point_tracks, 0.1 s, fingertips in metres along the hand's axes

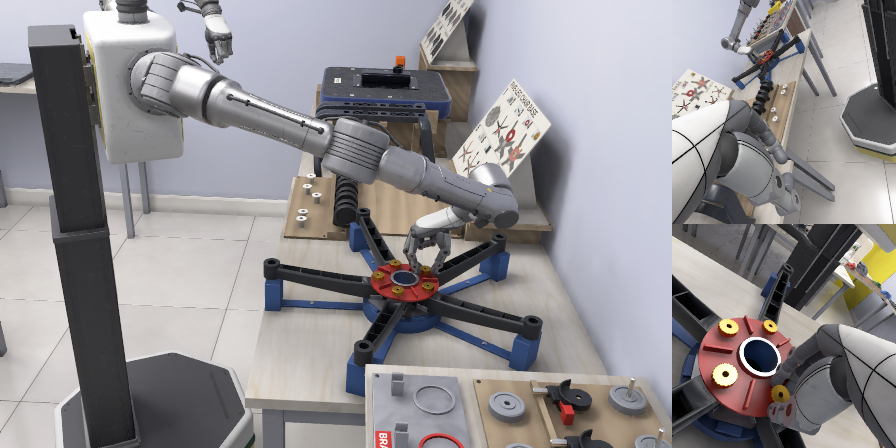R 199 96 1462, -4 90 44, -97 -14 20, 17, tips 16 34 134, 27 66 136, 6 66 135, -12 46 60. L -380 -515 2119, -4 89 46, -54 -40 74, 4, tips 17 -36 122, 19 -66 124, 7 -47 80, -11 -43 71. Base. Camera 1620, 4 -89 -46
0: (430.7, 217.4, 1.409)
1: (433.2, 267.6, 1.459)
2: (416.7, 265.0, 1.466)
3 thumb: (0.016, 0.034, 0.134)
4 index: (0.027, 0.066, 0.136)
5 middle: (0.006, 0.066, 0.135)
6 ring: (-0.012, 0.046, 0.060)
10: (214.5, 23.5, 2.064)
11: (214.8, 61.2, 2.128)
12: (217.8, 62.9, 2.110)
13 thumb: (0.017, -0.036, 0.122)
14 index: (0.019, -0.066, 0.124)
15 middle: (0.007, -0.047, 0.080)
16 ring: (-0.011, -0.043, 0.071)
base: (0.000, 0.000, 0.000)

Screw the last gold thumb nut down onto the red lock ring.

0: (430.9, 218.7, 1.407)
1: (429.4, 269.0, 1.456)
2: (421.3, 265.4, 1.468)
3 thumb: (0.017, 0.049, 0.130)
4 index: (0.024, 0.056, 0.133)
5 middle: (0.007, 0.061, 0.133)
10: (214.5, 23.6, 2.064)
11: (214.8, 61.3, 2.128)
12: (217.8, 62.9, 2.110)
14 index: (0.018, -0.065, 0.124)
